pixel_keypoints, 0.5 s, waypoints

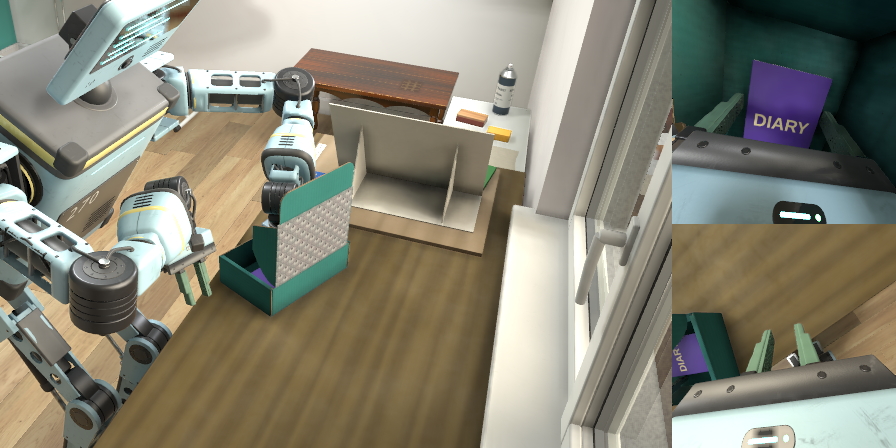R -273 139 1356, 20 91 35, -66 39 -65, 30. L -104 97 1599, 6 73 68, 74 42 -52, 107. Base. Camera 1002, 7 -83 -56

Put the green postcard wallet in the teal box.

R345521500 L443444474469522474431487476 B500500500
